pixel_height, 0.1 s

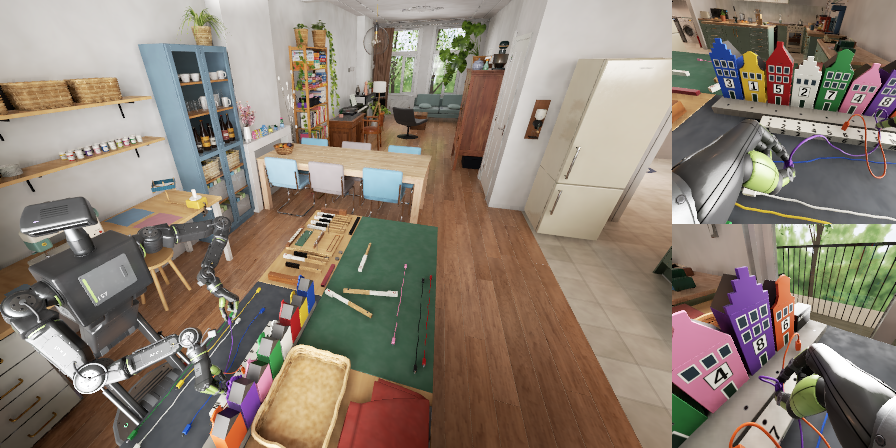R -408 1005 570, 61 79 1, 2 0 -100, 0, tips 13 37 123, 20 58 126, 7 45 63, -10 43 57, -21 41 51. L -486 978 858, 6 78 -62, -99 -2 -12, 1, tips 15 -35 124, 16 -58 126, 6 -45 63, -10 -43 56, -22 -42 51. Base. Camera 1077, -1 51 86, 100 2 0

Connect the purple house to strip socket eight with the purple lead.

R226387070500500500501t505509498i497489496m500500500r500500500l500501499 L229317099500500500499t501490497i501509497m500500500r500500500l500500500 B500500500
